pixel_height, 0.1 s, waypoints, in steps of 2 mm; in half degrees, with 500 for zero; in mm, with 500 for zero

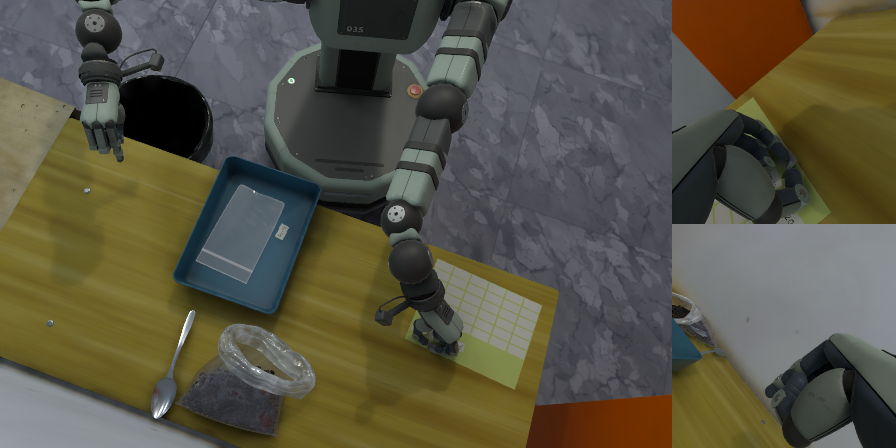R -299 869 419, 10 77 -62, 2 -63 -78, 0, tips 18 37 68, 14 40 104, 5 37 62, -8 34 56. L 238 1015 133, -10 94 -31, -88 6 48, 5, tips 15 -27 91, 15 -53 92, 5 -36 62, -8 -34 55. Camera 1715, 6 94 33, 100 -7 0

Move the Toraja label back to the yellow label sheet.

R117155423500500501500t500500500i500500500m500500500r500500500 L432341360500500500502t500502500i500499500m500500499r500500500
